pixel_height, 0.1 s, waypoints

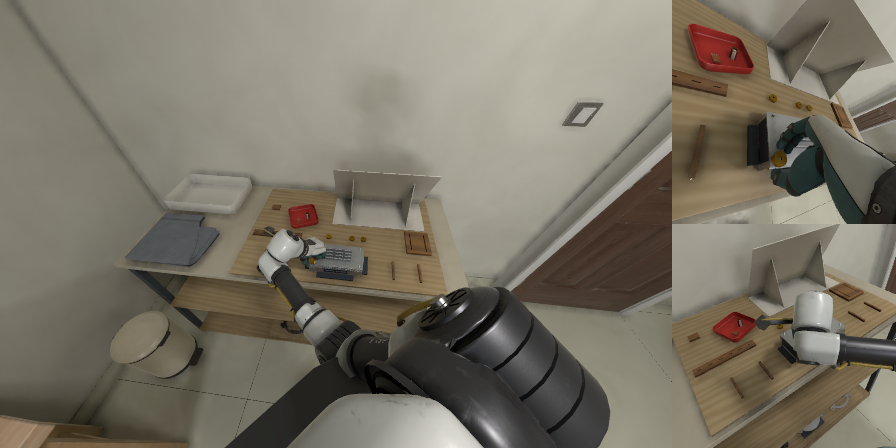R -89 679 483, 0 100 -1, 62 1 78, 30, tips 15 24 124, 24 69 125, 6 70 125, -10 41 59, -22 41 53. Base. Head -39 45. Camera 760, 0 71 70, 100 0 0

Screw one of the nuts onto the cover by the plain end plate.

R311259080501418500502t500499500i499500500m500501500r500499505l501499505 B500500500 E502500
